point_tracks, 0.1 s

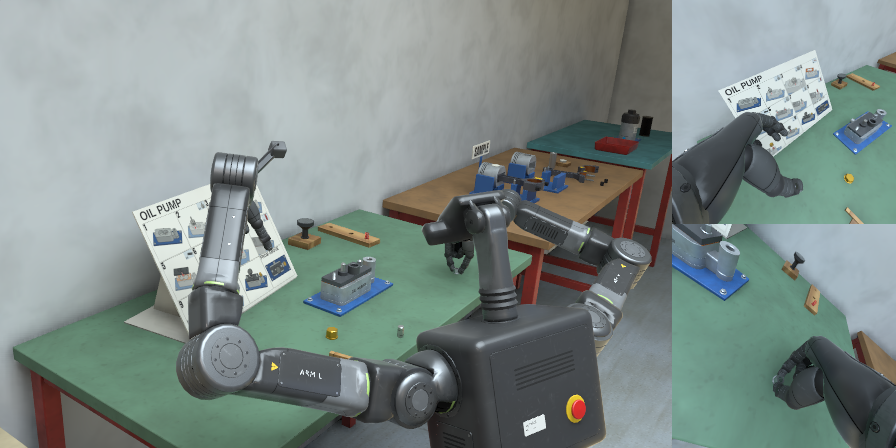R 320 116 1786, -5 94 33, -76 -25 60, 1, tips 15 34 124, 17 57 125, 6 44 70, -10 40 62, -21 40 56. L -157 25 1281, 34 73 60, 66 27 -70, 70, tips 15 -4 125, 24 -89 126, 6 -89 126, -10 -40 66, -22 -39 60. Base. Camera 714, 5 -94 -33
0: (461.1, 224.2, 1.746)
1: (459.3, 268.0, 1.780)
2: (452.4, 265.7, 1.793)
3: (0.015, 0.034, 0.124)
4: (0.017, 0.057, 0.125)
5: (0.006, 0.044, 0.070)
6: (-0.010, 0.040, 0.062)
7: (-0.021, 0.040, 0.056)
10: (225.2, 188.4, 1.209)
11: (266.5, 243.1, 1.250)
12: (239.3, 229.5, 1.313)
13: (0.015, -0.004, 0.125)
14: (0.024, -0.089, 0.126)
15: (0.006, -0.089, 0.126)
16: (-0.010, -0.040, 0.066)
17: (-0.022, -0.039, 0.060)
base: (0.000, 0.000, 0.000)

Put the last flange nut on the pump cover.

0: (451.5, 217.8, 1.723)
1: (450.0, 262.1, 1.758)
2: (442.8, 260.1, 1.768)
3: (0.016, 0.046, 0.120)
4: (0.018, 0.045, 0.121)
5: (0.006, 0.044, 0.067)
6: (-0.010, 0.040, 0.059)
7: (-0.021, 0.040, 0.054)
10: (225.0, 188.5, 1.209)
11: (266.3, 243.2, 1.249)
12: (239.1, 229.5, 1.313)
16: (-0.010, -0.041, 0.066)
17: (-0.021, -0.039, 0.059)
